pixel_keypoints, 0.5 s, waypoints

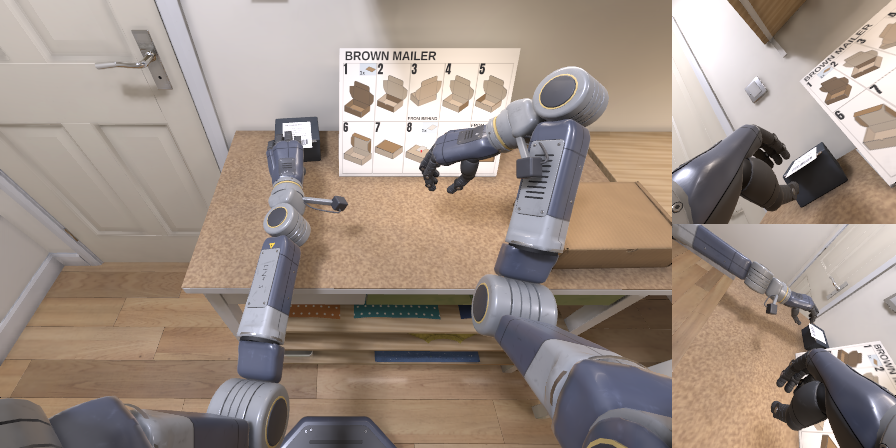R 208 -75 606, 4 53 85, -93 -28 22, 20, tips 15 29 125, 21 64 126, 4 64 125, -13 65 122, -27 67 109. L -95 -162 739, -7 -28 96, 5 96 28, 34, tips 15 -23 125, 21 -71 126, 4 -71 126, -13 -72 122, -27 -74 109. Base. Head 0 51. Camera 1371, 0 -63 -78

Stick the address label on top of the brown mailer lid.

R623372500617445499594437501t500500499i500500500m500500500r500500500l500501500 L458394539461404531459375535t500498500i500502500m500502500r500502500l500502500 B500500500 E500499
